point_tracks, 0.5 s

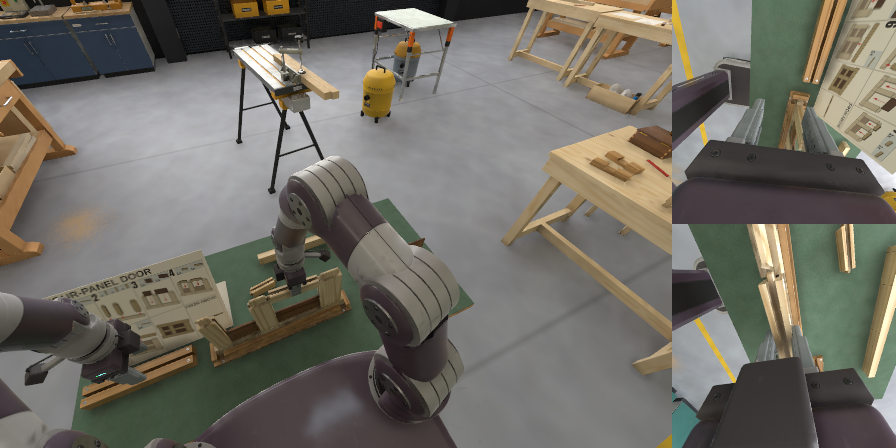R -121 182 773, -5 69 73, -40 -68 61, 23. L -431 302 580, 1 66 75, -40 -69 61, 54. Base. Camera 1701, 0 -66 -75
0: (290.4, 261.8, 0.686)
1: (295.5, 292.2, 0.760)
2: (291.0, 279.8, 0.787)
10: (99.1, 344.8, 0.490)
11: (137.2, 345.9, 0.603)
12: (135.3, 380.3, 0.557)
base: (0.000, 0.000, 0.000)

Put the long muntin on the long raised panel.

0: (290.1, 274.8, 0.729)
1: (295.7, 298.4, 0.811)
2: (293.7, 292.8, 0.824)
10: (99.3, 344.6, 0.490)
11: (137.2, 345.8, 0.603)
12: (135.3, 380.2, 0.558)
